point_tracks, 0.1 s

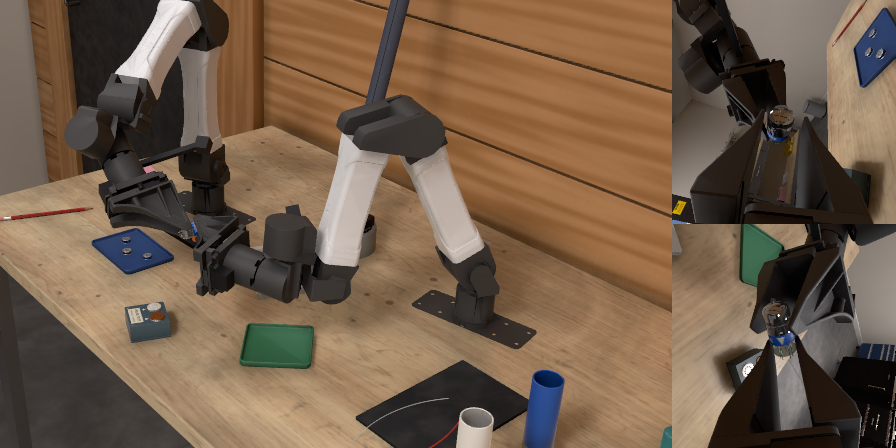R -232 4 1427, 49 81 -32, 21 -46 -86, 21. L -206 8 1433, -87 -30 40, -2 82 57, 35. Camera 1645, 3 -89 -45
0: (151.0, 164.0, 1.465)
1: (183.3, 231.9, 1.444)
2: (185.2, 219.7, 1.409)
10: (266.5, 252.1, 1.384)
11: (202.7, 242.3, 1.448)
12: (200.3, 213.2, 1.417)

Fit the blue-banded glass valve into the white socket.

0: (151.0, 163.9, 1.465)
1: (183.4, 231.6, 1.444)
2: (185.2, 219.9, 1.410)
10: (266.7, 252.2, 1.384)
11: (202.9, 241.6, 1.447)
12: (200.7, 214.1, 1.418)
